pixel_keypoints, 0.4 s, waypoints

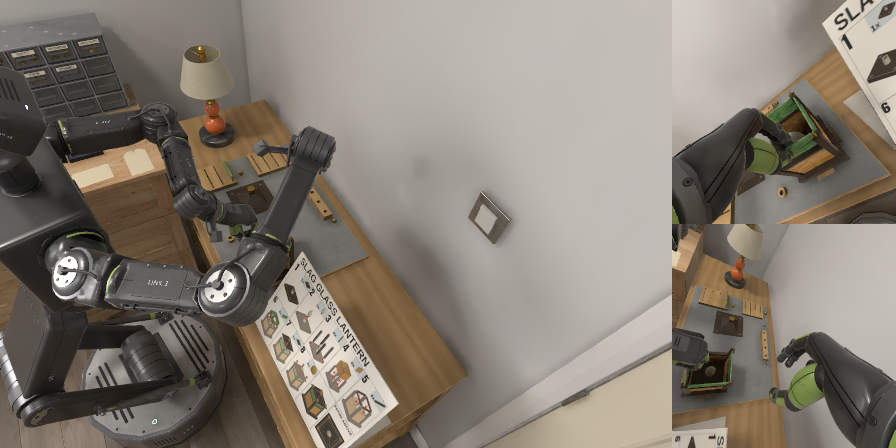R -70 -102 963, -9 61 79, 1 -79 61, 41, tips 15 19 124, 24 75 126, 6 75 125, -10 41 66, -22 39 59. L -251 38 1142, -5 60 80, -87 37 -33, 0, tips 15 -40 124, 24 -53 125, 7 -53 125, -10 -41 58, -21 -38 54. Base. Camera 1130, 8 -62 -78

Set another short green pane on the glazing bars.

R471375500469450498470419502t500500500i500501500r500500500l501500499 L405483510t502485494i498508497m499508496r500500500l501500500 B500500500
